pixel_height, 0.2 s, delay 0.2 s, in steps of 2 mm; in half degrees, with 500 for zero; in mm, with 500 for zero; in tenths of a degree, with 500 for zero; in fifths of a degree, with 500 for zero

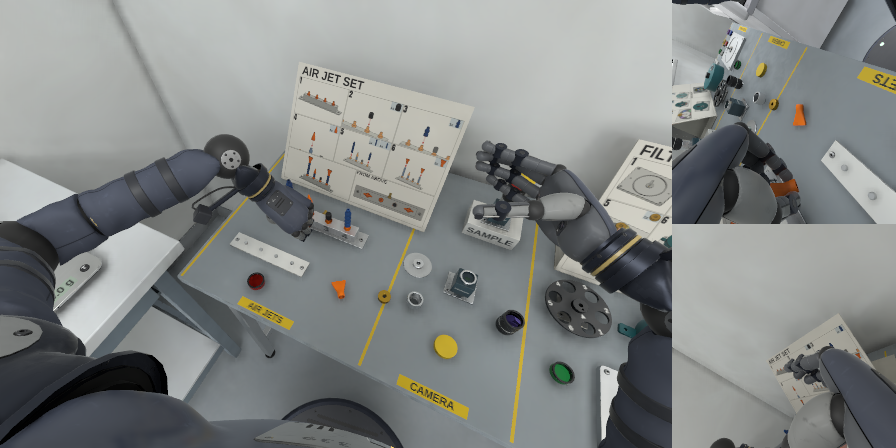R 186 275 268, -94 3 35, 35 6 94, 96, tips 15 -12 123, 21 106 124, 4 106 125, -13 107 122, -28 104 102. L -84 550 375, 12 95 28, -80 -7 60, 4, tips 15 -33 124, 16 -59 125, 6 -44 68, -10 -41 60, -21 -40 55. Base. Head 16 54. Camera 1500, 0 81 59, 100 0 0

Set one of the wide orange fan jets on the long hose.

R486178612 L292214485527495481497t500496499i500504499m500500500r500500500l501500500 B500500500
